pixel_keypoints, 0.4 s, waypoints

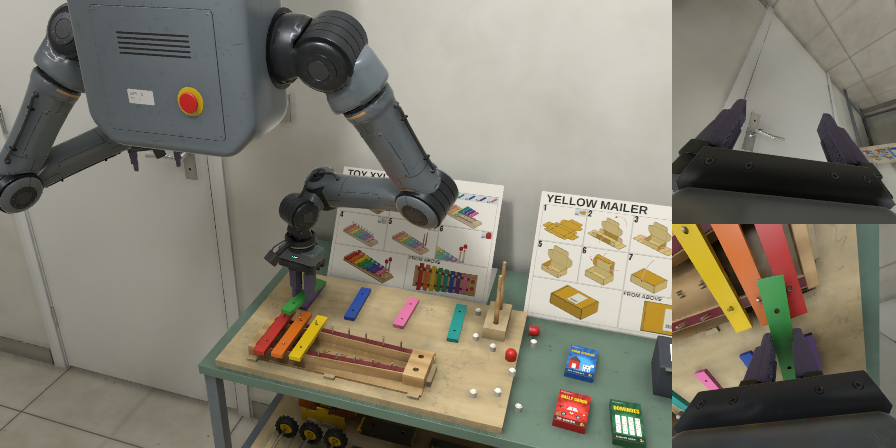R -75 159 1542, 3 89 46, -86 -22 47, 25. L -460 -159 1713, -9 57 82, -97 13 -20, 94. Base. Camera 944, -3 -89 -46

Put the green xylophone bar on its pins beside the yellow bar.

R479563444486634451477632442 L315359500 B500500500
